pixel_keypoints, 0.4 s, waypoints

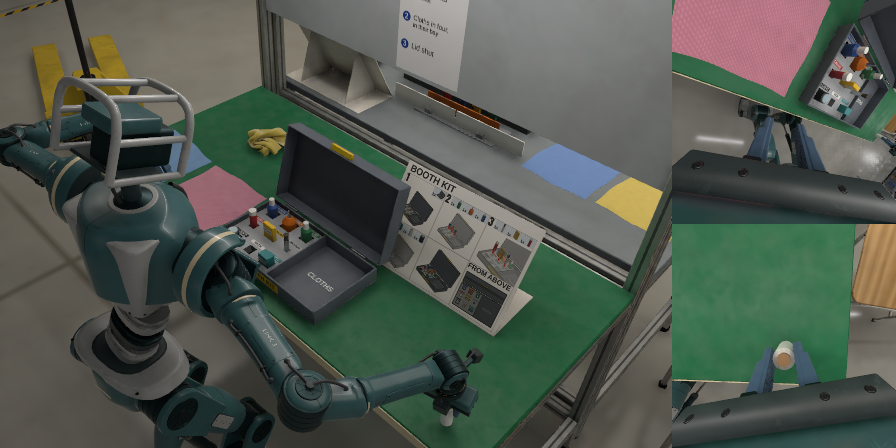R 247 401 1429, 14 58 80, 84 36 -41, 26. L -484 -137 1861, 40 83 40, 77 -7 -63, 30. Base. Camera 2094, 1 -76 -65

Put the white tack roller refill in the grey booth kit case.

R609722493602747493618760495 L309372500335425500325428500 B500500500
